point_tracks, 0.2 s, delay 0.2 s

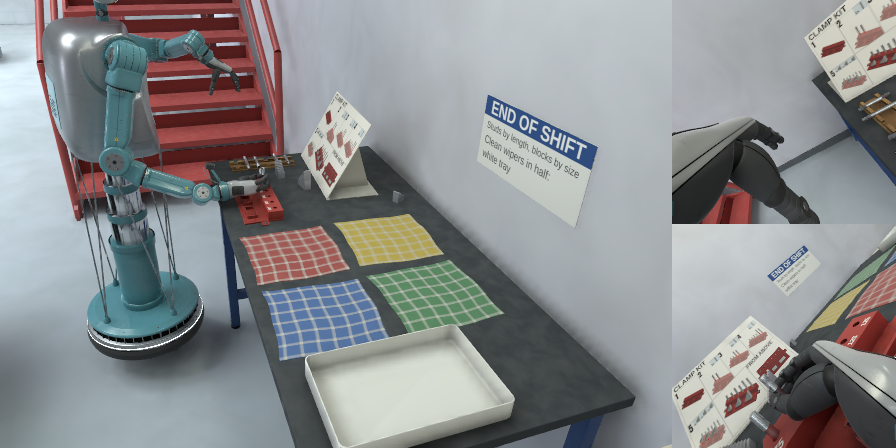R -257 -165 1845, 48 -42 77, 87 25 -41, 8, tips 15 37 124, 21 60 125, 4 60 125. L -452 -541 2141, -2 87 49, -84 25 -49, 96, tips 15 12 123, 21 -106 124, 4 -106 125. Base. Camera 834, 2 -87 -49
0: (240.0, 188.4, 1.753)
1: (258.1, 174.9, 1.851)
2: (264.7, 176.6, 1.839)
3: (0.015, 0.037, 0.124)
4: (0.021, 0.060, 0.125)
5: (0.004, 0.060, 0.125)
10: (221.2, 59.3, 2.082)
11: (210.0, 91.5, 2.113)
12: (236.9, 87.8, 2.169)
13: (0.015, 0.012, 0.123)
14: (0.021, -0.106, 0.124)
15: (0.004, -0.106, 0.125)
base: (0.000, 0.000, 0.000)

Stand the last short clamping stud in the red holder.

0: (240.2, 190.5, 1.757)
1: (259.2, 177.2, 1.853)
2: (263.9, 178.4, 1.845)
3: (0.016, 0.042, 0.121)
4: (0.021, 0.057, 0.124)
5: (0.004, 0.058, 0.124)
